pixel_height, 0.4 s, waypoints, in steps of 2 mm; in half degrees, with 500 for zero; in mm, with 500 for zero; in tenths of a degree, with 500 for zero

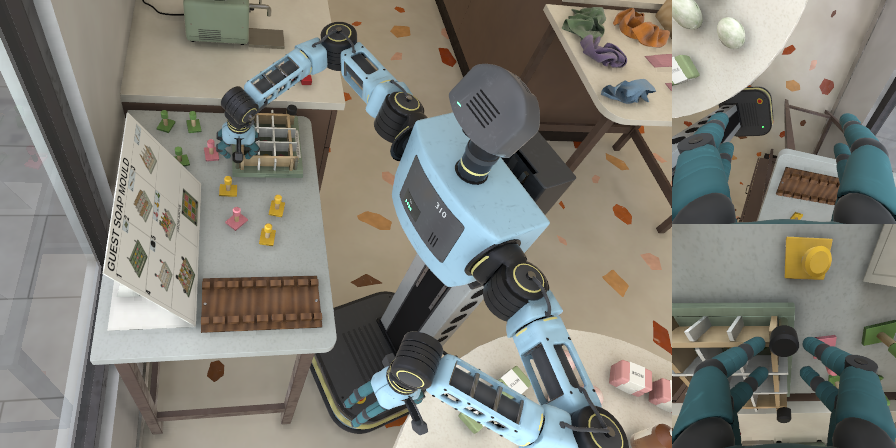R -99 1094 985, -4 97 25, -99 -1 -12, 38, tips 19 -27 131, 19 27 131, -19 26 131, -19 -26 131. L 249 981 287, 0 100 0, -93 0 -37, 112, tips 19 66 131, 19 -66 131, -19 -66 131, -19 66 131. Base. Camera 2031, 13 81 57, 99 -16 0

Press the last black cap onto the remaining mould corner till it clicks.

R237136493500500500499t500500500i500500500m500500500r500500500 L383400525500500500500 B500500500
